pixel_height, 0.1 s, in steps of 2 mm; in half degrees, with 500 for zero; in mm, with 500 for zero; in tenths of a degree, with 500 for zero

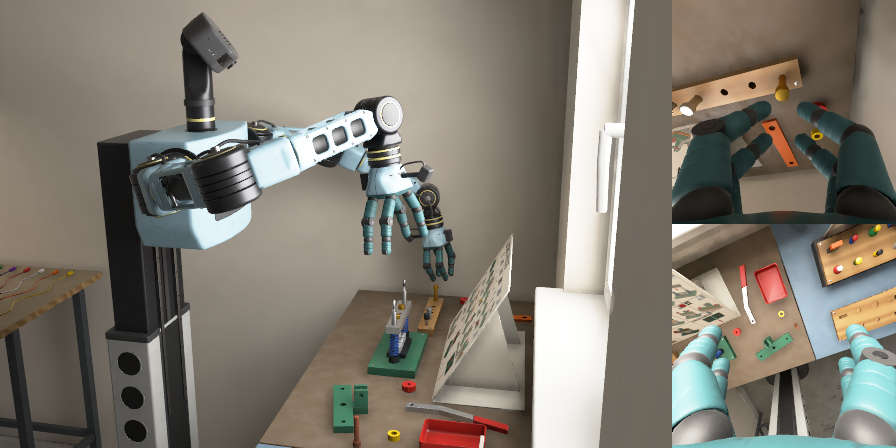R 101 389 1323, 14 98 -10, -57 0 -82, 112, tips 19 -66 131, 19 66 131, -19 66 131, -19 -66 131. L 280 697 2017, 18 98 -10, 49 0 87, 23, tips 18 20 131, 19 -19 131, -19 -20 131, -19 19 131. Base. Camera 1581, 0 26 96, 100 2 0

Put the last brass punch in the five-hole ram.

R395237596500500500500t500500500i500500500m500500500r500500500 L440281430500500500501t500500500i500501500m500500500r500500500 B500500500
